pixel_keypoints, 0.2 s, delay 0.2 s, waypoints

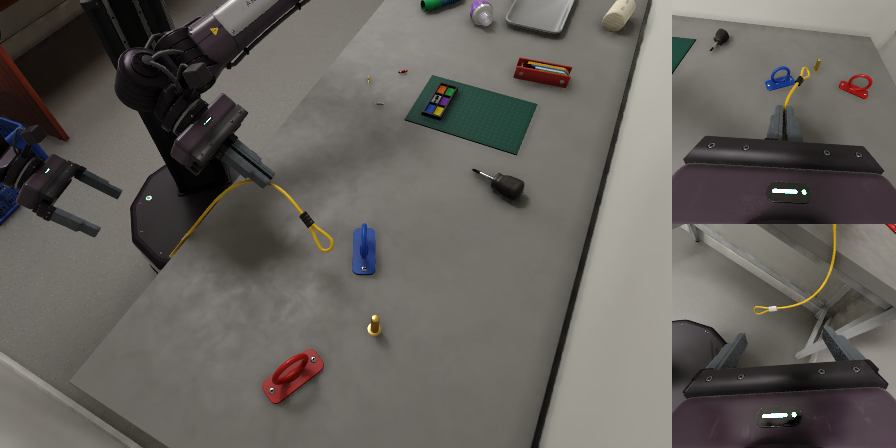R -429 -26 831, 79 46 41, 6 60 -80, 110. L -108 -71 666, 76 61 22, -46 74 -49, 3. Camera 1419, -5 -57 -82

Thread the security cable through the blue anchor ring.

R200428499 L357360537424433548428420545
